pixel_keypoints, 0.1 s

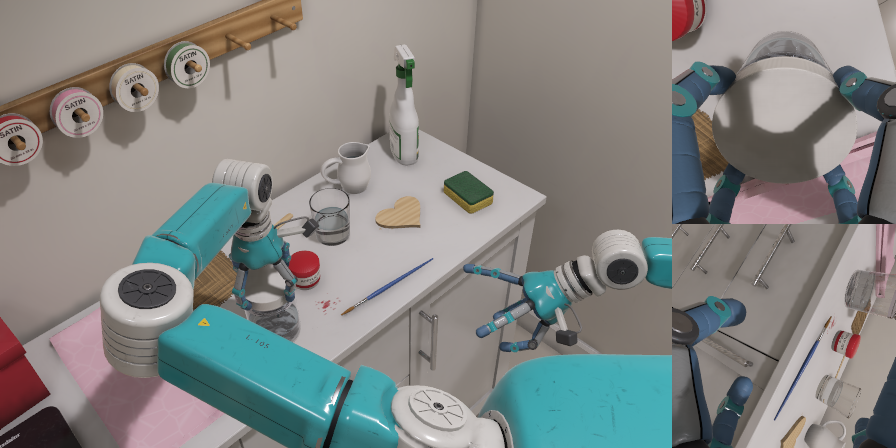R 251 156 1017, -74 49 46, -47 -87 18, 120, tips 0 -41 123, 93 0 111, 0 92 112, -43 0 123. L -117 100 1055, 8 73 68, 83 33 -45, 83, tips 0 49 123, 48 0 123, 0 -48 123, -48 0 123. Camera 895, -8 -74 -67

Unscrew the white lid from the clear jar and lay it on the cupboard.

R721594501676703501632586501t500500500i499500500m500500500r500500500 L418516506456597520405591490t500465491i446501476m504552477r552501478
